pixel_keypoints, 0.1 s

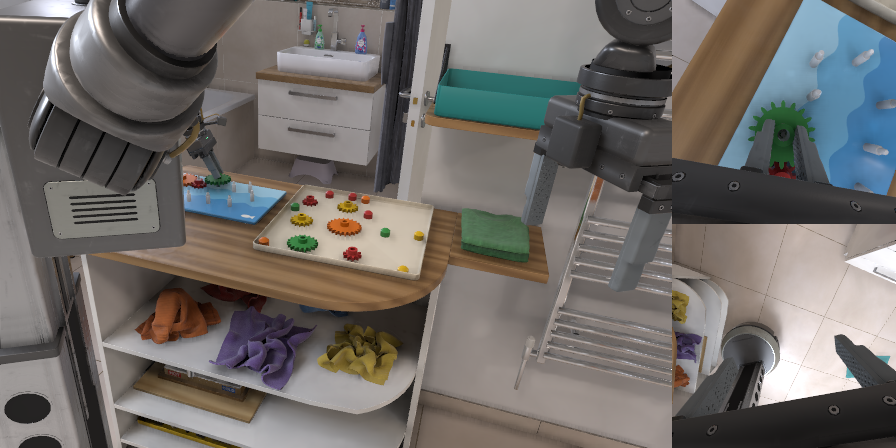R 219 15 456, -6 89 45, 28 45 -85, 110. L -357 -155 1498, 38 83 40, -4 45 -89, 22. Base. Camera 619, 6 -89 -45

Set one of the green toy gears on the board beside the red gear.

R777330500 L362371502380428505382422499 B500500500
